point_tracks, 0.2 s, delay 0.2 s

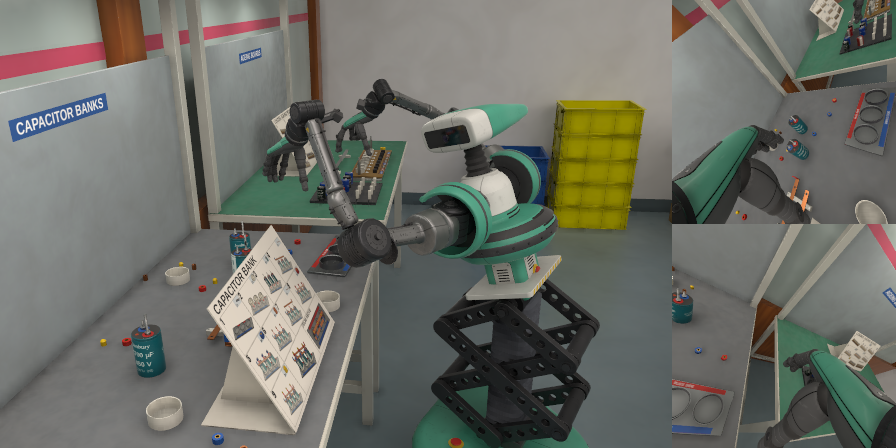R 58 -241 1959, 3 93 36, -82 -18 54, 96, tips 15 -12 123, 23 106 124, 6 106 125, -10 40 67, -21 39 59. L -113 -109 1531, 3 93 36, 62 27 -74, 96, tips 15 12 123, 21 -106 124, 4 -106 125, -13 -107 122, -28 -104 102. Base. Camera 784, -3 -93 -36
0: (352.0, 112.9, 1.916)
1: (367.7, 151.6, 1.927)
2: (338.0, 147.5, 1.990)
3: (0.015, -0.012, 0.123)
4: (0.023, 0.106, 0.124)
5: (0.006, 0.106, 0.125)
6: (-0.010, 0.040, 0.067)
7: (-0.021, 0.039, 0.059)
10: (288.1, 134.4, 1.487)
11: (303.8, 185.6, 1.488)
12: (278.2, 175.8, 1.574)
13: (0.015, 0.012, 0.123)
14: (0.021, -0.106, 0.124)
15: (0.004, -0.106, 0.125)
16: (-0.013, -0.107, 0.122)
17: (-0.028, -0.104, 0.102)
base: (0.000, 0.000, 0.000)

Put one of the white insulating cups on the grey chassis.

0: (352.1, 112.8, 1.916)
1: (367.8, 151.5, 1.927)
2: (338.2, 147.5, 1.990)
5: (0.005, 0.106, 0.125)
6: (-0.010, 0.040, 0.066)
7: (-0.021, 0.039, 0.060)
10: (288.2, 134.3, 1.488)
11: (304.0, 185.6, 1.489)
12: (278.3, 175.7, 1.574)
base: (0.014, 0.033, 0.051)
